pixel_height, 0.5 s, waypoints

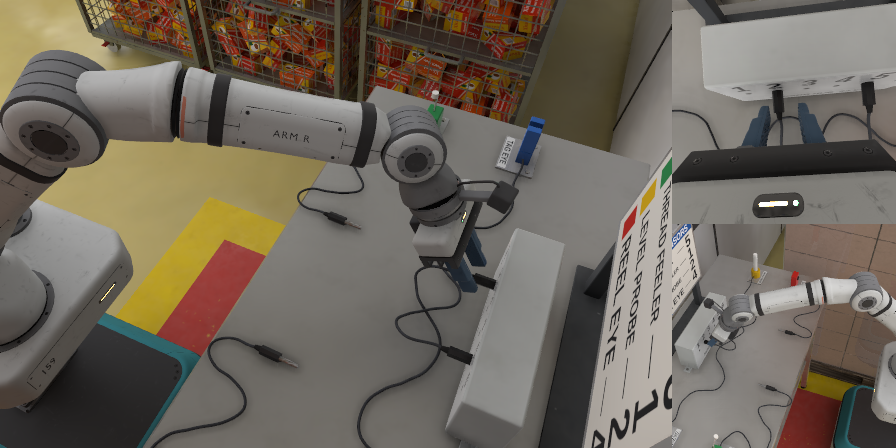R 188 611 385, 46 86 -20, -42 1 -91, 34. Base. Camera 709, 0 80 61, 100 0 0

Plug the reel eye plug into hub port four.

R349298104499503500500 B500500500
